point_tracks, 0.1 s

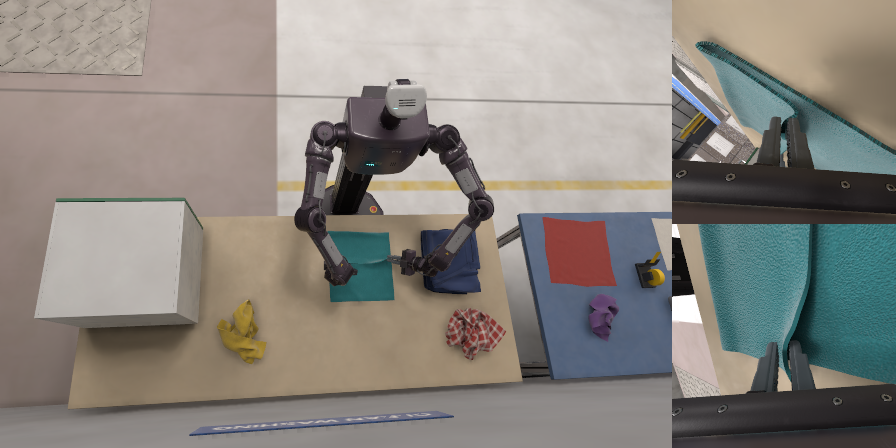R -10 157 1895, -2 -27 96, -3 96 27, 11. L 252 161 1918, -78 -13 61, -2 98 18, 6. Base. Camera 2686, 10 -33 -94
0: (333.1, 266.9, 1.779)
1: (332.9, 253.9, 1.891)
2: (332.7, 260.3, 1.899)
10: (412.3, 262.3, 1.845)
11: (389.1, 260.2, 1.920)
12: (389.3, 254.8, 1.916)
base: (0.000, 0.000, 0.000)

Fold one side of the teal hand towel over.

0: (333.4, 268.4, 1.775)
1: (333.1, 254.5, 1.886)
2: (332.9, 263.1, 1.897)
10: (412.9, 263.9, 1.841)
11: (389.8, 263.3, 1.919)
12: (390.1, 254.9, 1.912)
